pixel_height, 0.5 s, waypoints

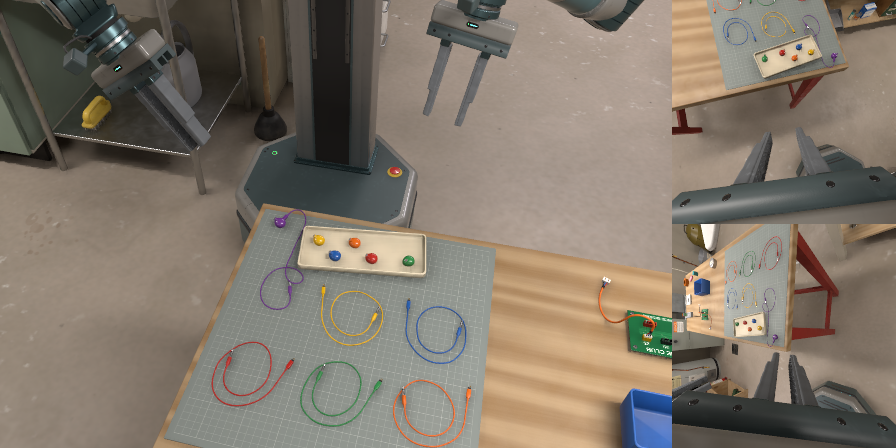R -224 628 770, 55 80 -21, -75 59 28, 18. L 179 639 851, -22 95 -24, -93 -12 36, 44. Camera 768, 0 73 68, 100 0 0

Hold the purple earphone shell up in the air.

R205152115494503484500 L327168094519521478500
